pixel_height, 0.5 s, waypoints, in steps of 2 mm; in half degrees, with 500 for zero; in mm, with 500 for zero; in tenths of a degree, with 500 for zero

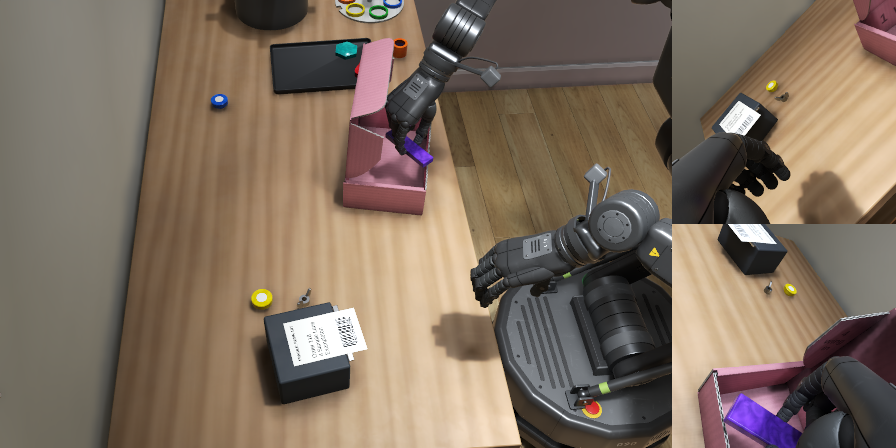R 141 933 937, 1 100 0, -79 1 -62, 11, tips 15 30 124, 15 66 125, 6 45 62, -10 43 56, -22 41 51. L 265 891 595, 0 100 0, 99 0 -14, 60, tips 15 -9 124, 21 -84 125, 4 -84 125, -13 -85 122, -27 -87 109. Base. Camera 1836, 0 78 63, 100 0 0

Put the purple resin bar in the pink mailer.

R388180410500500501489t501517495i502483495m500500500r500500500l500500500 L509285472500500500501t500500500i500500500m500500500r500500500l500500500 B500500500
